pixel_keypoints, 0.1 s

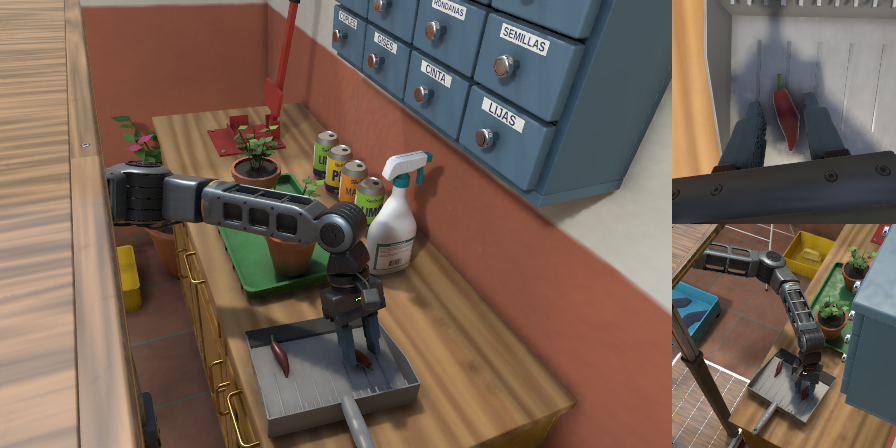R 43 217 849, 16 95 27, -86 27 -44, 38. Camera 698, 7 -81 -58

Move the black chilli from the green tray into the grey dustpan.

R514565488539652491510672491
